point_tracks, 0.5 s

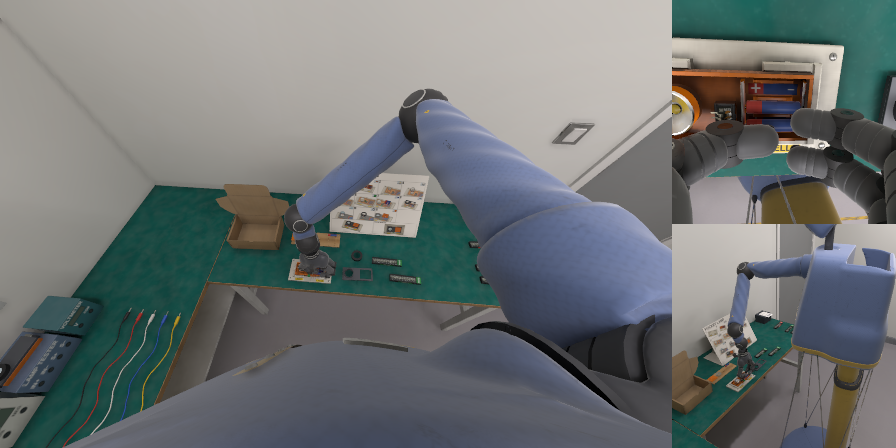R -69 206 952, 10 58 81, 99 3 -14, 7, tips 0 -16 158, 15 14 159, -15 13 159. Base. Head -5 55. Camera 935, 0 -57 -82
0: (313.8, 259.0, 0.855)
1: (315.7, 271.3, 0.954)
2: (321.9, 271.7, 0.950)
3: (0.000, -0.016, 0.158)
4: (0.015, 0.014, 0.159)
5: (-0.015, 0.013, 0.159)
base: (0.000, 0.000, 0.000)
head: (-0.087, 0.960)

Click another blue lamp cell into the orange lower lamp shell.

0: (313.7, 259.4, 0.861)
1: (316.0, 271.9, 0.960)
2: (322.9, 272.1, 0.956)
3: (0.000, -0.017, 0.159)
4: (0.015, 0.016, 0.160)
5: (-0.015, 0.015, 0.160)
